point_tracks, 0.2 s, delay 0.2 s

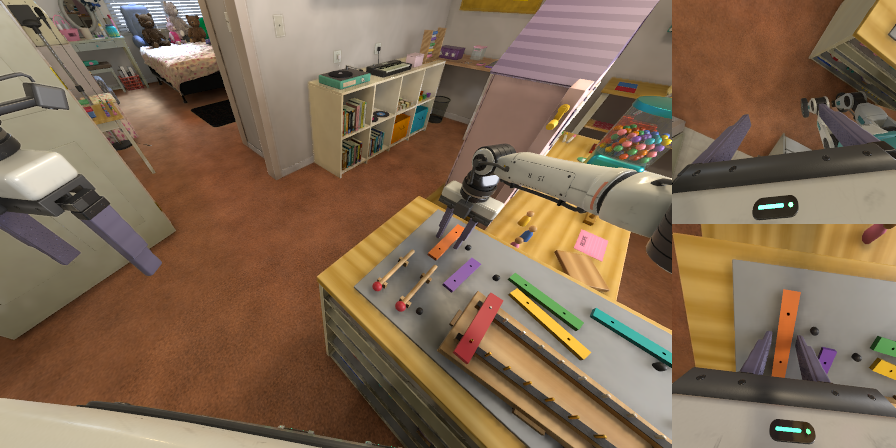R 333 43 660, 0 69 72, 67 54 -51, 45. L -339 52 331, 0 69 73, 99 10 -9, 128. Base. Head 8 47. Camera 535, 0 -69 -73
0: (464.9, 207.6, 0.573)
1: (438.0, 231.6, 0.677)
2: (458.3, 244.1, 0.644)
10: (23.5, 195.0, 0.244)
11: (151.3, 263.8, 0.324)
12: (61.4, 252.7, 0.338)
base: (0.000, 0.000, 0.000)
head: (0.133, 0.813)

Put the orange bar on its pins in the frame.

0: (465.2, 207.6, 0.573)
1: (445.0, 235.8, 0.665)
2: (451.4, 239.7, 0.655)
10: (23.4, 195.0, 0.244)
11: (151.3, 263.8, 0.324)
12: (61.4, 252.8, 0.338)
